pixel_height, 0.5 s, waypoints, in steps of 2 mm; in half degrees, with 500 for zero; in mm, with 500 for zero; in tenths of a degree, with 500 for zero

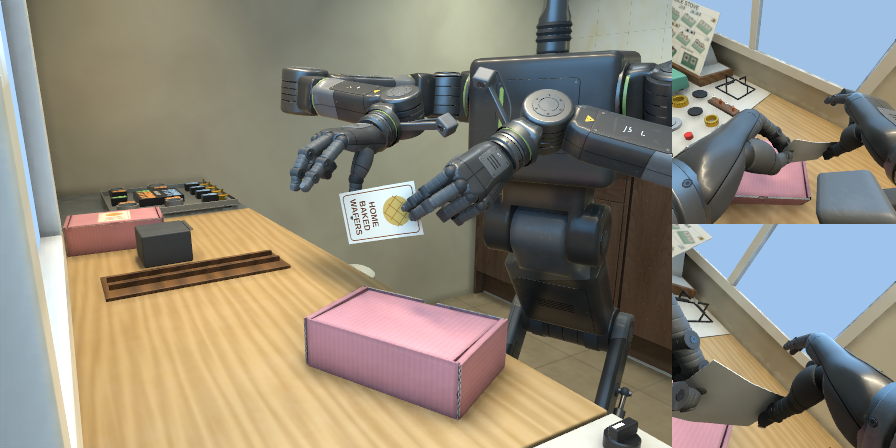R -15 150 734, -38 85 -37, -55 -53 -64, 96, tips 19 -14 122, 24 106 124, 6 106 125, -10 40 66, -21 39 60. L 104 163 727, -74 62 27, 35 0 94, 0, tips 14 -41 124, 22 -50 125, 6 -53 124, -10 -40 61, -21 -40 55. Base. Camera 1223, -1 24 97, 100 3 0

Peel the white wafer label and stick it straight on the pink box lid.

R328199536500500500500t499500500i500499500m500500500r500500500l500500500 Lt504480491i498511496m499508495r500499496l499499496 B500500500
